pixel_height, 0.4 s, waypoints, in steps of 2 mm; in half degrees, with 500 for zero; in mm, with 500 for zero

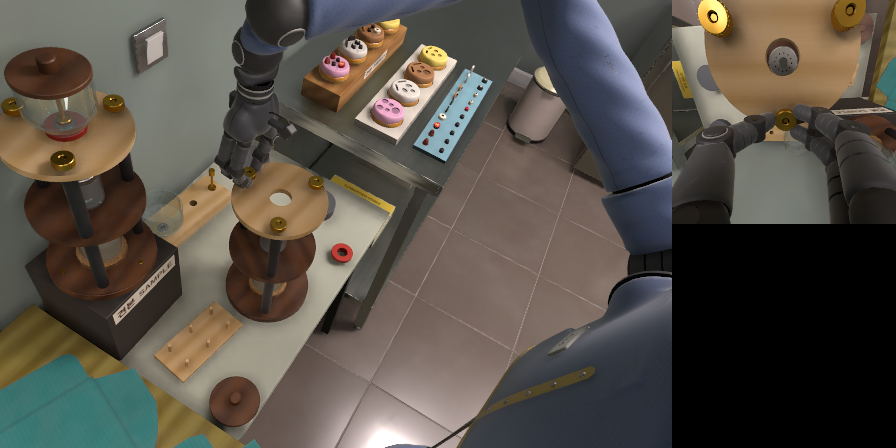R -36 721 691, 0 100 0, -59 0 -81, 20, tips 0 -22 177, 15 21 178, -15 19 178. Camera 1816, 14 77 62, 98 -18 0

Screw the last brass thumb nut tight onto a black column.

R248168548500586500485t500505499i500497499m500498500
